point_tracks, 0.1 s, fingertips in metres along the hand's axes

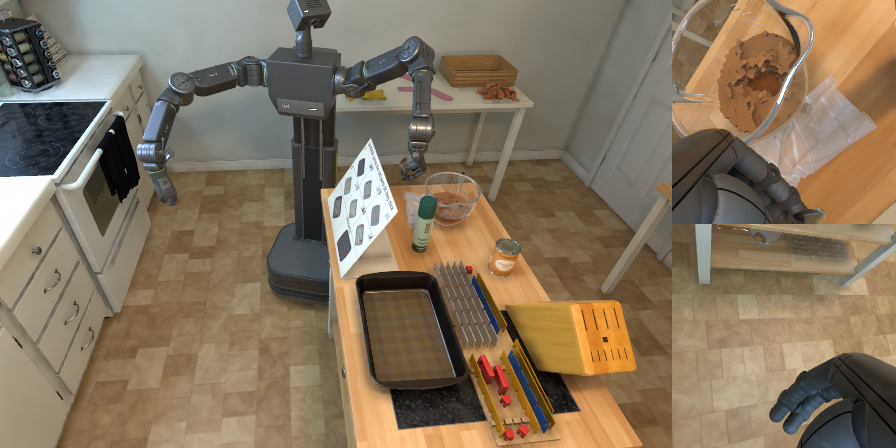R -626 -98 1555, -40 42 82, 62 78 -9, 30, tips 13 18 105, 20 60 105, 5 61 105, -8 34 55, -18 33 50. L 243 -162 1456, -57 52 63, -82 -33 -47, 0, tips 12 -33 104, 19 -40 104, 5 -43 105, -9 -36 47, -18 -36 43. Base. Camera 1894, 3 -77 -64
0: (168.9, 180.4, 1.457)
1: (162.5, 191.4, 1.557)
2: (170.3, 201.7, 1.552)
3 thumb: (0.013, 0.018, 0.105)
4 index: (0.020, 0.060, 0.105)
5 middle: (0.005, 0.061, 0.105)
6 ring: (-0.008, 0.034, 0.055)
7 little: (-0.018, 0.033, 0.050)
10: (429.4, 154.8, 1.380)
11: (402.6, 175.3, 1.451)
12: (406.9, 177.5, 1.461)
13 thumb: (0.012, -0.033, 0.104)
14 index: (0.019, -0.040, 0.104)
15 middle: (0.005, -0.043, 0.105)
16 ring: (-0.009, -0.036, 0.047)
17 little: (-0.018, -0.036, 0.043)
base: (0.000, 0.000, 0.000)

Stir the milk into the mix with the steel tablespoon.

0: (169.2, 181.0, 1.459)
1: (162.8, 192.0, 1.559)
2: (170.7, 202.3, 1.554)
5 middle: (0.005, 0.060, 0.106)
6 ring: (-0.008, 0.033, 0.055)
10: (429.3, 155.5, 1.382)
11: (402.5, 175.9, 1.453)
12: (406.8, 178.1, 1.462)
13 thumb: (0.023, -0.068, 0.081)
14 index: (0.013, -0.020, 0.090)
15 middle: (0.003, -0.026, 0.092)
16 ring: (-0.009, -0.036, 0.046)
